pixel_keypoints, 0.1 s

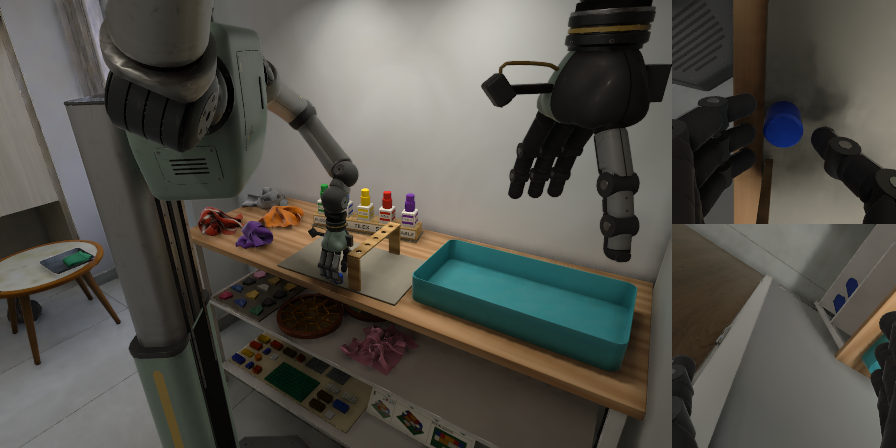R 234 -16 398, 5 91 41, 0 -41 91, 126, tips 0 -75 145, 23 74 147, 0 74 147, -23 74 147. L 8 145 1211, 5 91 41, 57 -36 74, 40, tips 0 29 145, 23 -28 147, 0 -28 147, -23 -28 147. Base. Camera 670, -5 -91 -41

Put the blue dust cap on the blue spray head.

R758286500 L500523505508567508495582502t500500500i500500500m500501500r500500500 B500500500
